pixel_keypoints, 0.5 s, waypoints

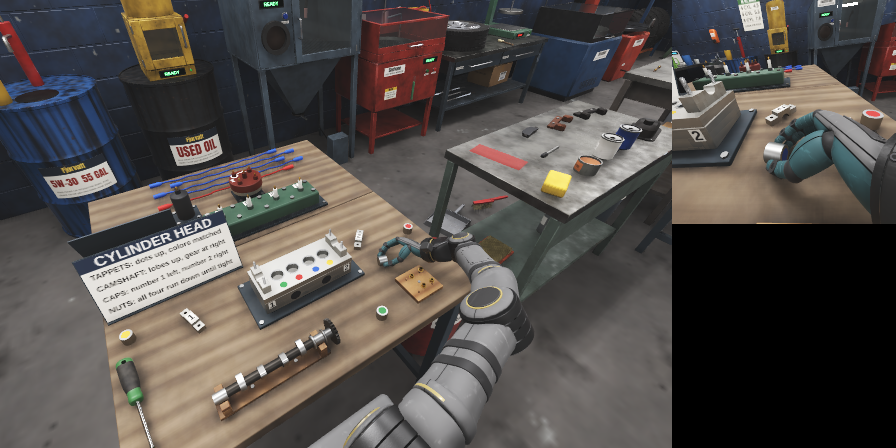R 137 101 922, -76 61 25, -26 -63 73, 22, tips 13 23 104, 20 57 105, 5 57 104. Base. Camera 697, 0 -76 -65

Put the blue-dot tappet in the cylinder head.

R572500459549551495545542484t502517494i499491498m499492497 B501500500
